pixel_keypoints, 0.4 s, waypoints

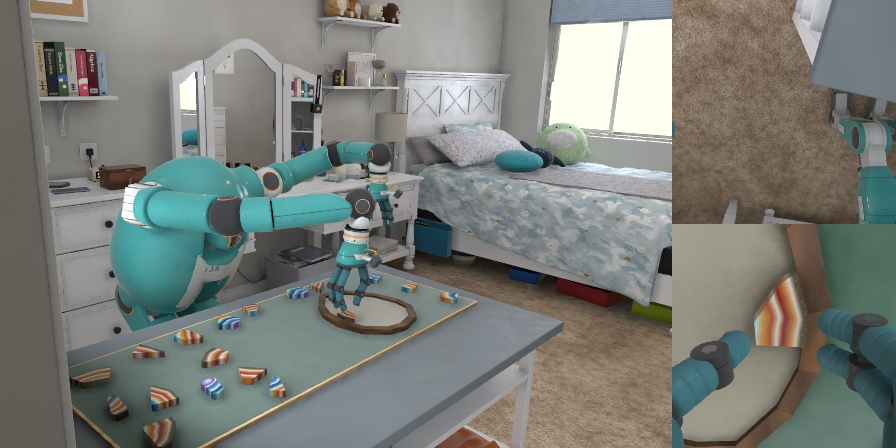R 30 183 1352, -11 98 18, -71 5 -70, 39, tips 0 -28 146, 12 27 147, -12 27 147. L 133 8 1856, -2 97 25, -57 19 -80, 126, tips 0 75 145, 12 -74 147, -12 -74 147. Base. Camera 575, 2 -97 -25

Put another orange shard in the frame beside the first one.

R491523502502597496472596511t500492500i500508500m500508500 L541448500 B500500500
